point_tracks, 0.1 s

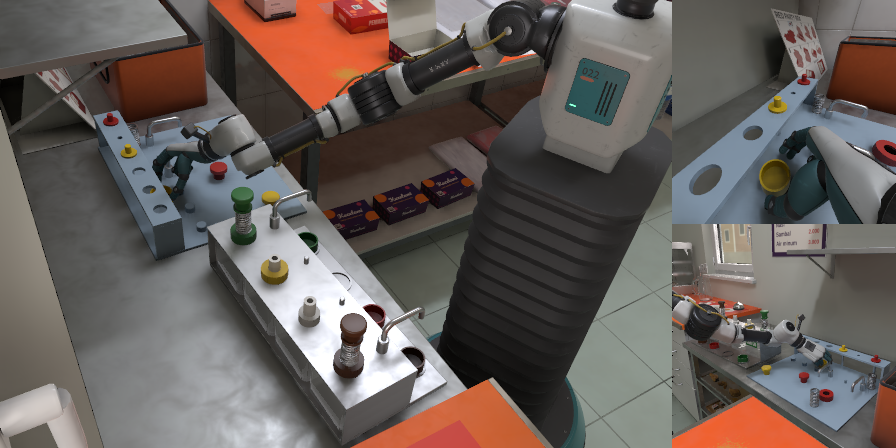R -388 -87 1544, -49 84 25, -65 -54 54, 60, tips 15 9 125, 24 84 126, 6 84 126, -10 40 66, -21 39 59. Base. Camera 1834, 7 -74 -67
0: (187.1, 139.0, 1.514)
1: (173.5, 193.9, 1.522)
2: (155.3, 176.0, 1.565)
3: (0.015, 0.009, 0.125)
4: (0.024, 0.084, 0.126)
5: (0.006, 0.084, 0.126)
6: (-0.010, 0.040, 0.066)
7: (-0.021, 0.039, 0.059)
base: (0.000, 0.000, 0.000)

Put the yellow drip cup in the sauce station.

0: (184.3, 144.4, 1.516)
1: (170.0, 198.4, 1.527)
2: (153.4, 181.8, 1.566)
3: (0.015, 0.015, 0.125)
4: (0.024, 0.081, 0.126)
5: (0.006, 0.081, 0.125)
6: (-0.010, 0.040, 0.064)
7: (-0.021, 0.039, 0.058)
